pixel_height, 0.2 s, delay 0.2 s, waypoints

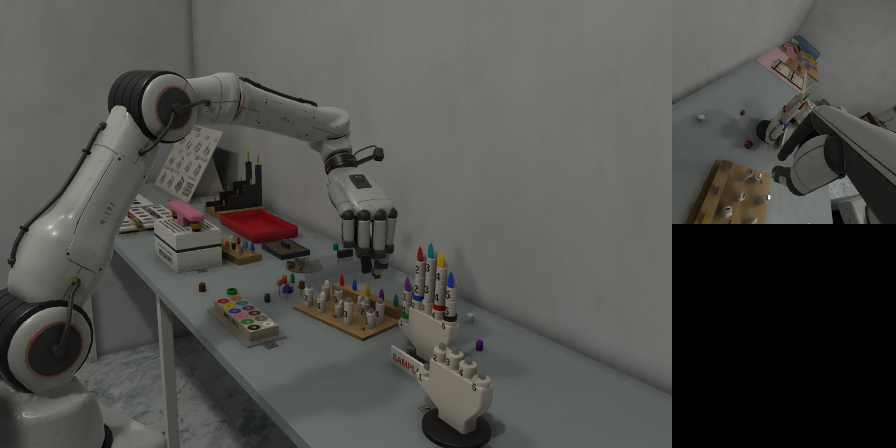R 76 370 1064, 2 100 -5, 48 -6 -87, 2, tips 21 49 176, 22 83 178, 9 62 106, -14 57 94, -30 56 84. Base. Camera 508, 0 26 97, 100 -2 0

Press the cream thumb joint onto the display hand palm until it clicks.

R370273120501500501501t500500500i500501501m500500500r499500500l500500501 B500500500
